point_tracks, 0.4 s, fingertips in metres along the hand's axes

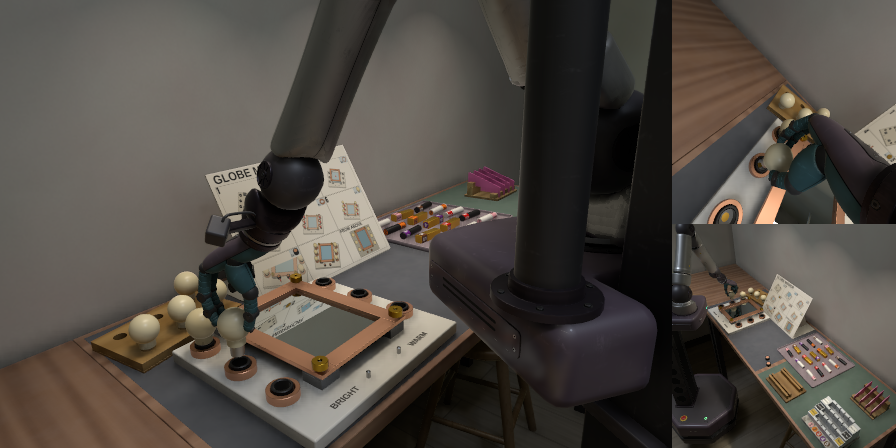R -146 133 676, 6 95 31, -85 -11 51, 39, tips 15 18 124, 24 72 125, 6 72 125, -10 42 56, -22 41 51. Base. Camera 436, -6 -95 -31
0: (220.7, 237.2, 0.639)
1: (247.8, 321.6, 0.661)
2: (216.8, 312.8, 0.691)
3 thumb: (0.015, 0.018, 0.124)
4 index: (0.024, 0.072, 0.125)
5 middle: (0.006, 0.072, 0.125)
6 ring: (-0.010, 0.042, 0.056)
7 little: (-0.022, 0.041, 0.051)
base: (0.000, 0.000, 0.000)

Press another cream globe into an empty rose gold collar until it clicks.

0: (221.1, 238.5, 0.639)
1: (244.1, 321.6, 0.665)
2: (221.0, 315.1, 0.687)
3 thumb: (0.017, 0.039, 0.120)
4 index: (0.023, 0.062, 0.123)
5 middle: (0.006, 0.063, 0.123)
6 ring: (-0.010, 0.042, 0.057)
7 little: (-0.021, 0.041, 0.051)
